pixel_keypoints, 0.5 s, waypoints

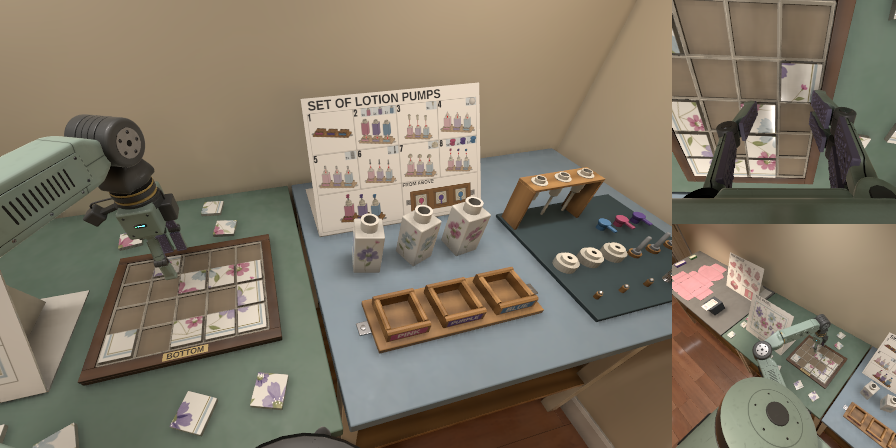R -319 65 601, 1 74 68, -27 -65 71, 62. Base. Camera 512, 0 -74 -68

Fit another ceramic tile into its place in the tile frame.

R260431631286518621290483608 B500500500
